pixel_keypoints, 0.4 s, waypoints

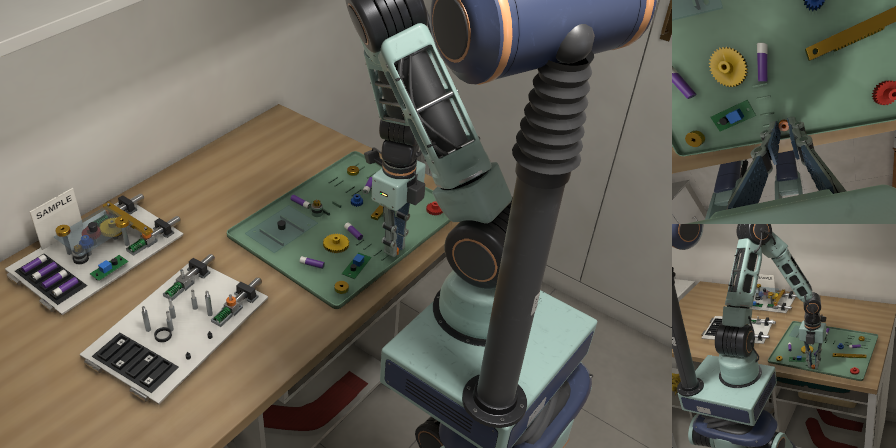R 119 38 1570, 0 77 64, 62 -50 60, 17. Base. Camera 1068, 0 -77 -64

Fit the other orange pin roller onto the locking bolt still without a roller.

R557445491551522493560511490 B500500500
